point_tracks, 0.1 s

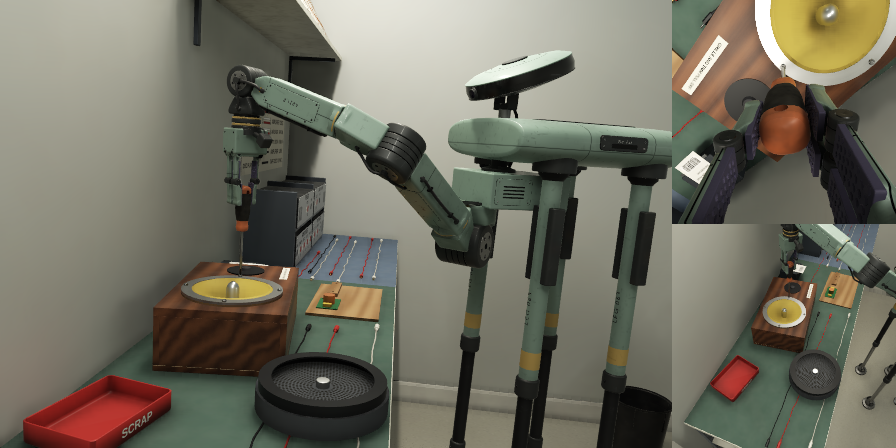R -206 -62 1257, -7 99 15, -74 5 -67, 31. Base. Camera 462, 7 -99 -15
0: (244.5, 140.5, 1.239)
1: (252.0, 194.9, 1.274)
2: (232.2, 195.4, 1.240)
base: (0.000, 0.000, 0.000)

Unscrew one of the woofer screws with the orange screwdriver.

0: (244.4, 138.4, 1.238)
1: (246.8, 193.1, 1.261)
2: (238.0, 193.0, 1.253)
